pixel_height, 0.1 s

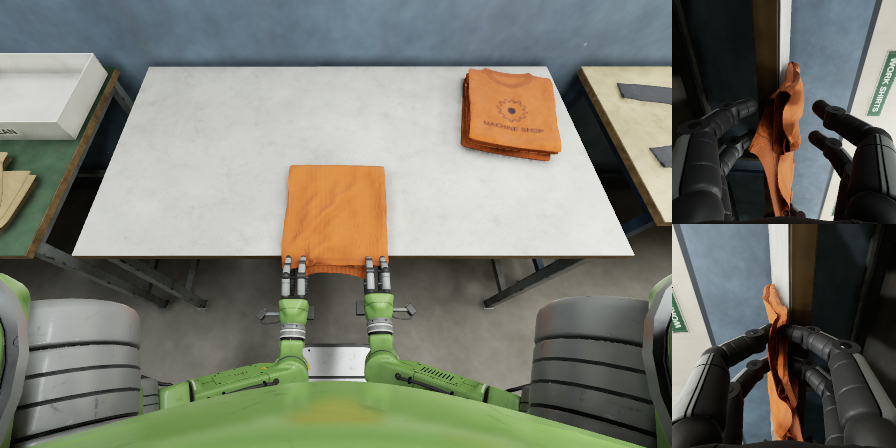R 101 765 274, 0 11 99, 0 99 -11, 2, tips 19 -13 146, 18 5 142, -18 6 143, -18 -13 146. L -100 767 265, 0 5 100, 0 -100 5, 55, tips 19 36 147, 18 -35 147, -18 -36 147, -18 36 147. Base. Head 0 63. Camera 773, 0 89 45, 100 0 0

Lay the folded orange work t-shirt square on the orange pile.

R374262008500500500498t500515493i500485493m500486493r500523489 L297263006504500500501t500500500i500500500m500500500r500501500
